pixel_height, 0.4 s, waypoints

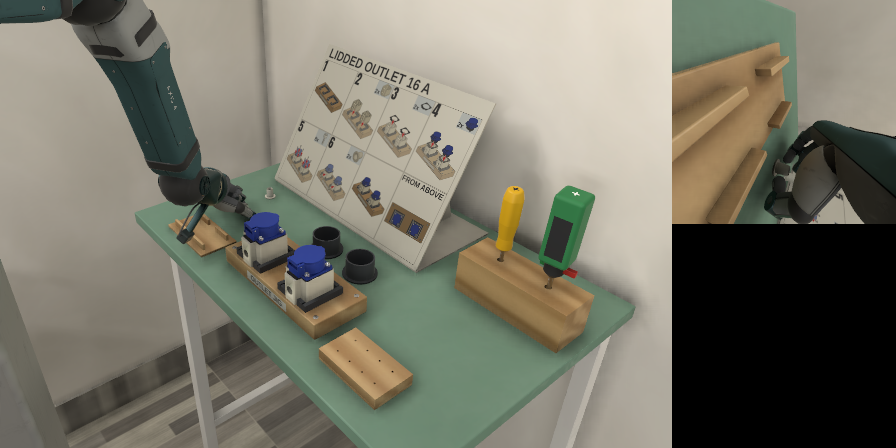R -164 601 994, 65 67 35, -47 0 88, 12, tips 17 28 107, 18 66 108, 7 43 74. Base. Camera 608, 0 54 84, 100 -1 0

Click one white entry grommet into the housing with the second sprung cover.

R249208007500500500491t500505500i501492500m500500500 B500500500
